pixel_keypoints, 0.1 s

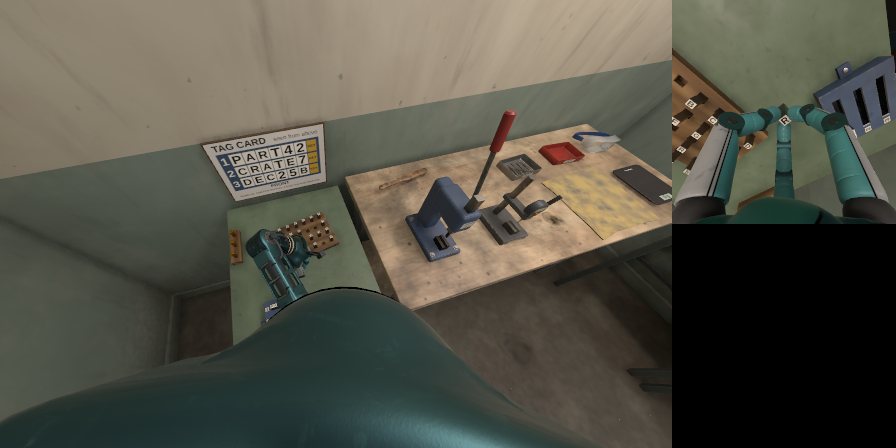R -123 158 791, 9 63 77, -68 60 -41, 10, tips 0 -13 152, 12 7 152, -12 7 152. Base. Camera 844, 0 -54 -84

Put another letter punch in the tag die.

R449547457461569464457575467t500505498i493497497m508495496
